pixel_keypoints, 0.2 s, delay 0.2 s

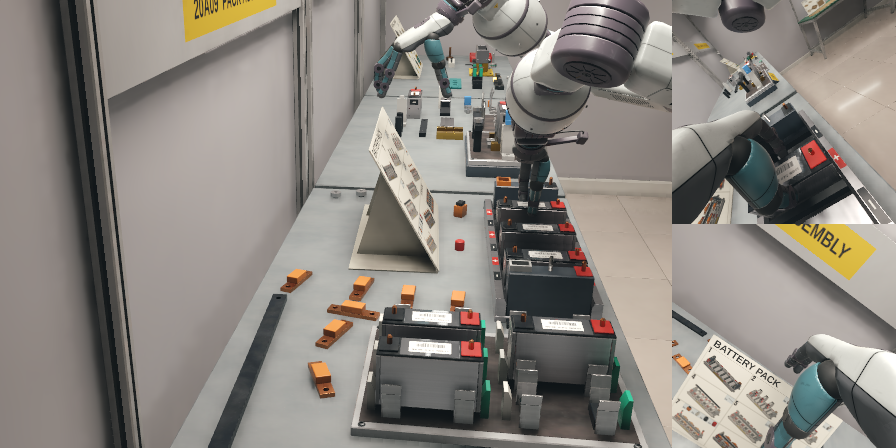R 172 -296 1713, 0 94 35, -100 -3 8, 119, tips 21 -14 152, 30 130 154, 6 130 155. L 442 -48 1755, 1 93 36, -15 36 -92, 46, tips 21 -23 153, 29 -89 155, 6 -90 155. Base. Camera 660, 0 -94 -35

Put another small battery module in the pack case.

R578217500t500500500i500500500 L698390499695474498692459501t500501500i500499500m500499500
